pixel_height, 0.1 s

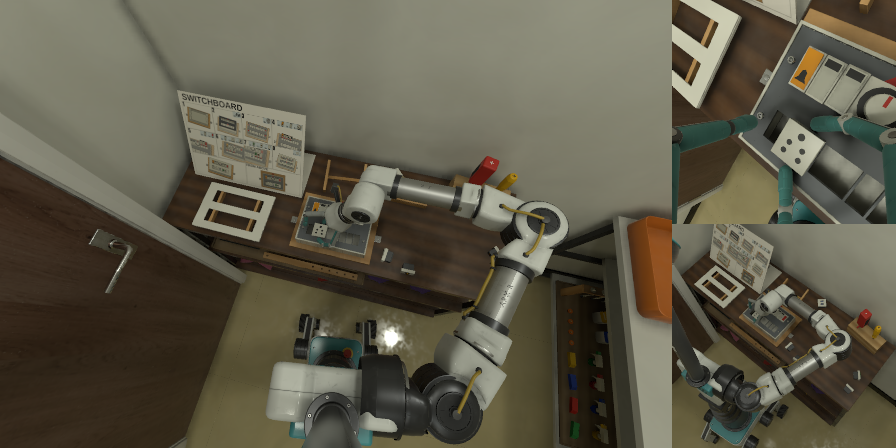R -67 878 323, -46 88 12, 85 47 -22, 61, tips 0 -38 200, 31 20 199, -31 20 199. Base. Camera 954, 0 93 36, 100 0 0

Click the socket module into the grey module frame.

R315221096502501480502t500500500i502499500m499500500 B500500500
